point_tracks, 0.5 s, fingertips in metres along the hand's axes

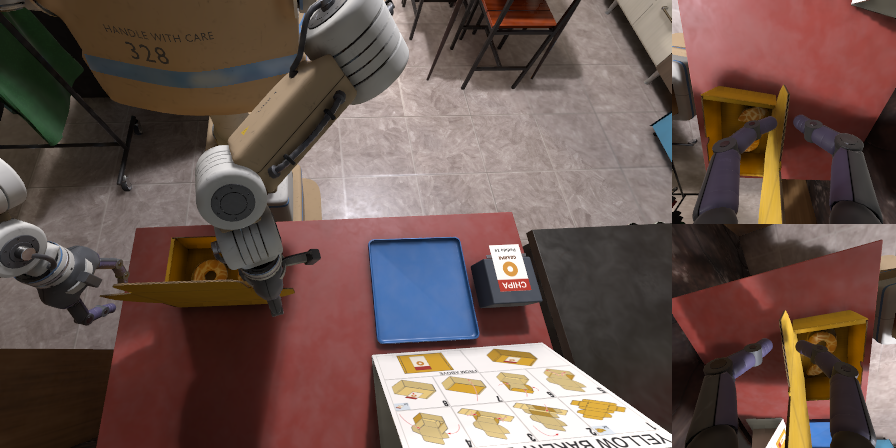R -402 130 572, -4 46 89, 19 -87 46, 27, tips 0 -22 146, 0 21 147. L -116 122 590, -5 45 89, 28 86 -42, 18, tips 0 19 145, 0 -16 145. Base. Camera 800, 5 -37 -93
0: (66.4, 273.7, 0.465)
1: (107.1, 307.1, 0.561)
2: (120.3, 282.2, 0.582)
3 thumb: (0.000, -0.022, 0.146)
4 index: (0.000, 0.021, 0.147)
10: (263.4, 266.8, 0.483)
11: (275.4, 297.8, 0.582)
12: (271.4, 278.3, 0.598)
13 thumb: (0.000, 0.019, 0.145)
14 index: (0.000, -0.016, 0.145)
base: (0.000, 0.000, 0.000)

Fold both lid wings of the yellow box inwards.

0: (70.7, 274.1, 0.472)
1: (111.9, 302.9, 0.572)
2: (121.3, 285.8, 0.586)
3 thumb: (0.000, -0.015, 0.146)
4 index: (0.000, 0.014, 0.147)
10: (264.6, 267.8, 0.490)
11: (275.8, 294.9, 0.591)
12: (272.7, 281.4, 0.602)
13 thumb: (0.000, 0.014, 0.145)
14 index: (0.000, -0.011, 0.145)
base: (0.000, 0.000, 0.001)
